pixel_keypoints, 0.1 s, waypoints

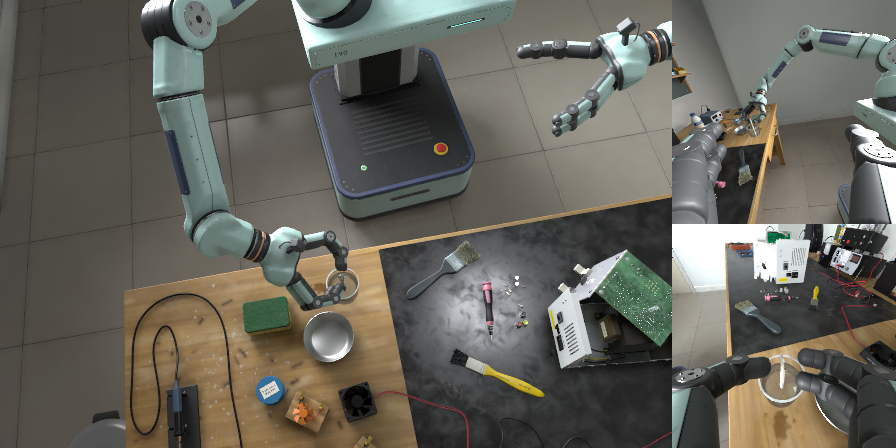R 12 110 1146, 84 36 40, -21 90 -37, 29, tips 0 -26 159, 15 25 160, -15 25 160. L 385 -255 1055, -93 31 19, -18 -85 50, 152, tips 0 92 177, 15 -91 178, -15 -91 178. Camera 1180, -7 -40 -91

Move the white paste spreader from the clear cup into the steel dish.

R454550502509567500503597502t500504500i500496500m500496500 L772258500
